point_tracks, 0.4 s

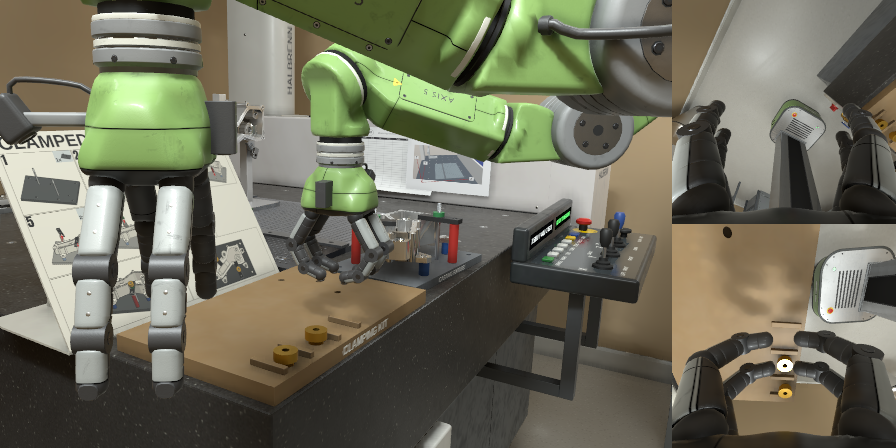R 4 72 748, -1 98 21, 89 10 -44, 20, tips 18 -18 130, 18 18 131, -18 18 130, -18 -18 131. L -110 59 362, -2 98 20, -9 -20 98, 126, tips 18 74 147, 18 -74 147, -18 -74 147, -18 74 147. Base. Camera 1157, 2 -98 -20
0: (339.0, 187.2, 0.723)
1: (324.6, 276.6, 0.757)
2: (352.1, 281.1, 0.739)
3: (0.018, -0.018, 0.130)
4: (0.018, 0.018, 0.131)
5: (-0.018, 0.018, 0.130)
6: (-0.018, -0.018, 0.131)
10: (151.0, 123.1, 0.338)
11: (180.1, 281.8, 0.434)
12: (129.7, 368.8, 0.291)
13: (0.018, 0.074, 0.147)
14: (0.018, -0.074, 0.147)
15: (-0.018, -0.074, 0.147)
16: (-0.018, 0.074, 0.147)
base: (0.000, 0.000, 0.000)

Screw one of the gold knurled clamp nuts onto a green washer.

0: (315.4, 212.7, 0.676)
1: (300.1, 307.4, 0.708)
2: (329.4, 312.6, 0.691)
4: (0.018, 0.019, 0.130)
10: (150.2, 123.7, 0.338)
11: (179.6, 282.3, 0.433)
12: (128.8, 369.9, 0.291)
